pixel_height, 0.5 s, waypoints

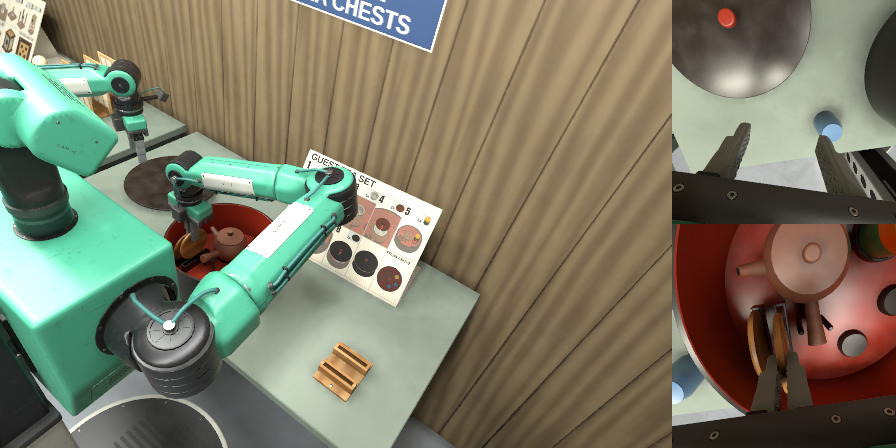R -260 811 821, 0 100 0, 82 0 -57, 7. L -448 700 1010, 1 100 0, 57 0 -82, 66. Base. Camera 929, 10 66 75, 99 -15 0

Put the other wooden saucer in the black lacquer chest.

R193236107500501500493 L137150230 B500500500
